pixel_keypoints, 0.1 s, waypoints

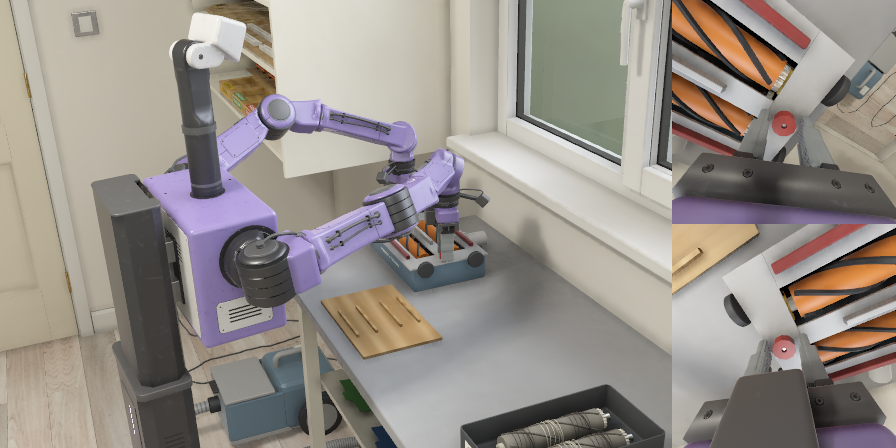R 258 66 2044, 6 92 40, -6 -39 92, 38. L 177 -25 2268, 6 92 40, -66 -26 71, 38. Base. Camera 964, -6 -92 -40

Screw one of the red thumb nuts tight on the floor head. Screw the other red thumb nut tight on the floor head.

R607470500617545503598535497 L565420500555484493577485507 B500500500
